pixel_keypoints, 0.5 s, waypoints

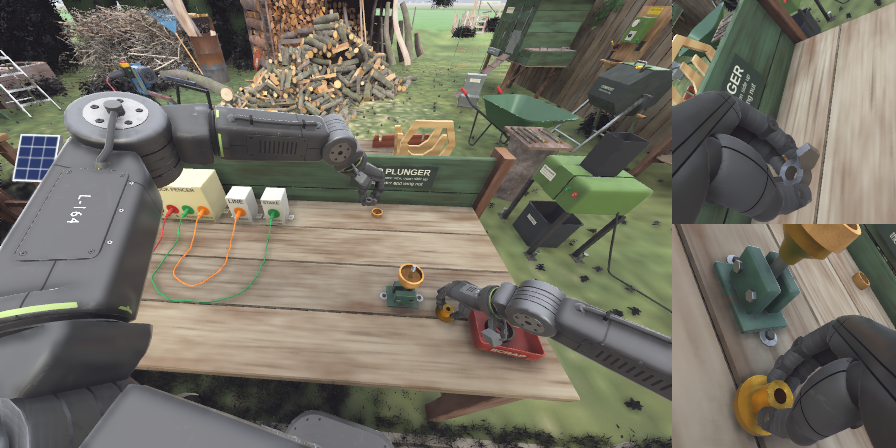R 279 212 557, 1 71 70, -52 -60 61, 17, tips 13 25 104, 20 54 105, 5 54 105, -8 34 49, -18 33 44. L 84 -63 572, 0 71 71, -81 41 -41, 14, tips 13 -24 105, 20 -51 106, 5 -50 105, -9 -36 47, -18 -35 43. Base. Camera 570, 0 -71 -70

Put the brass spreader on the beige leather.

R633550397614603421607592406t501511497i499495499m499494498r499502498l500501499 L537398499529464505535459494t501490498i499507498m500504498r500500500l500500500 B500500500
